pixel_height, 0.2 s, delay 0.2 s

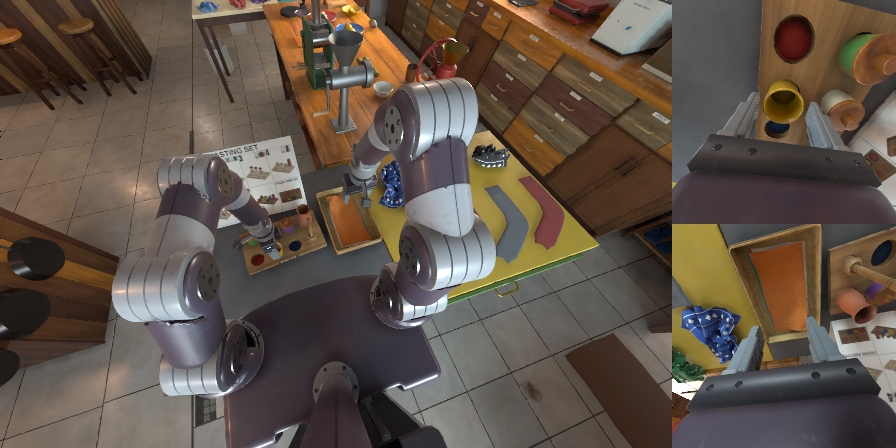R 65 613 449, -5 99 15, -96 0 -29, 60. L -232 773 331, 0 100 1, -38 -1 93, 66. Base. Camera 845, 0 87 49, 100 0 0

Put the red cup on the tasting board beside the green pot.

R354196232 L269244101500500500500
